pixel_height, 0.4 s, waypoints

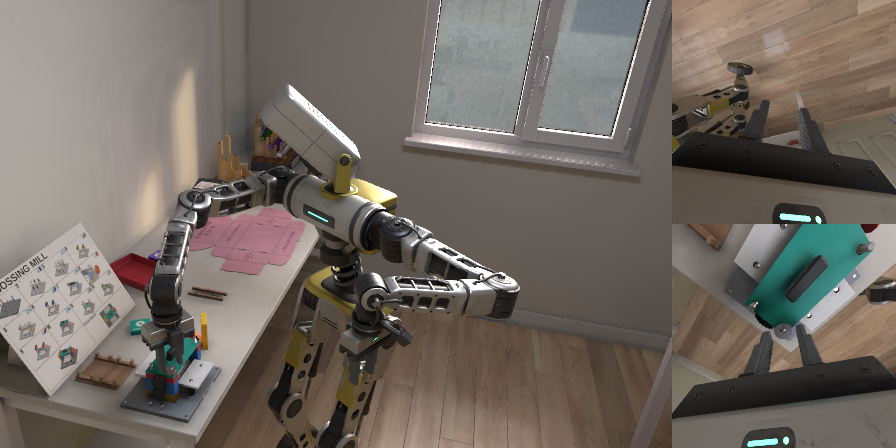R -338 943 1122, 0 100 0, 75 0 66, 34. L 108 843 998, -1 100 1, -70 0 -72, 40. Base. Camera 1072, 3 44 90, 100 -6 0

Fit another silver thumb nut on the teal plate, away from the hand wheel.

R168339161500490500510 L360372229501500501500 B500500500
